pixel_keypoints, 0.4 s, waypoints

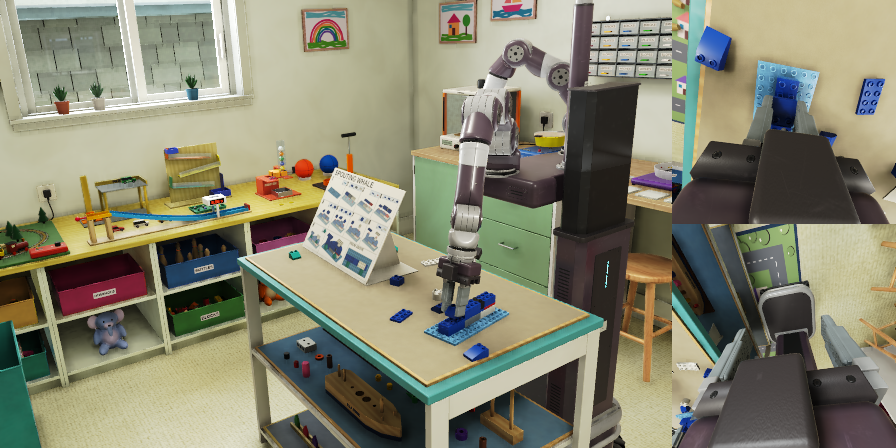R 515 -136 2176, 5 95 31, 85 -20 49, 94. L 285 206 1456, -11 98 17, -66 -19 73, 31. Base. Camera 731, -5 -95 -31

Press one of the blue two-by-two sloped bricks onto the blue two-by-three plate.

R640394500 L624555503613623497621627512
